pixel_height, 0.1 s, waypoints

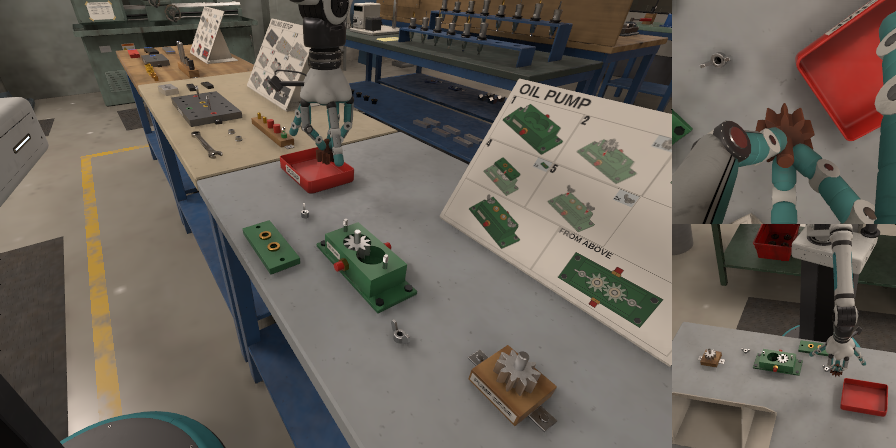R -19 295 726, 1 100 -1, 85 0 53, 6, tips 0 -11 146, 95 -31 143, 7 10 147, -6 9 146, -100 -33 140. Base. Camera 432, 0 57 82, 100 0 0

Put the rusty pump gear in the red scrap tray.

R314128128501501500494t500515490i500500500m491487491r509488491l500500500 B500500500
